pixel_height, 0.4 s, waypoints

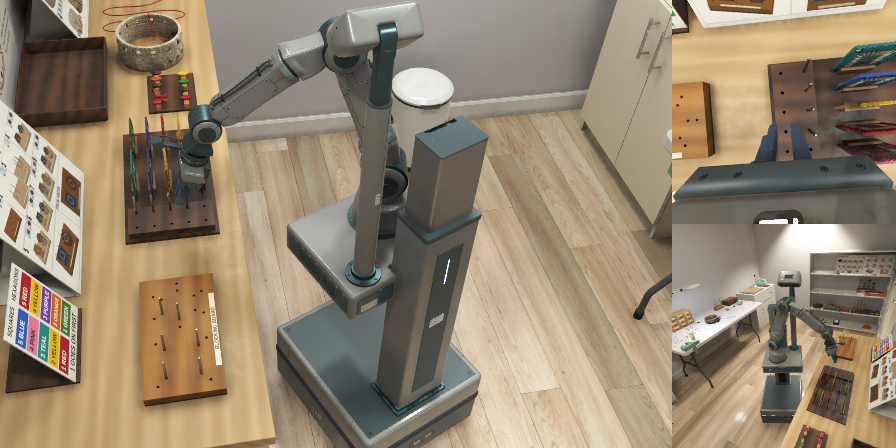R -323 1342 1394, -33 94 -7, -19 0 98, 18. Base. Camera 1458, 3 71 70, 100 -4 0

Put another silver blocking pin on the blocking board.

R183184104500500500500 B500500500
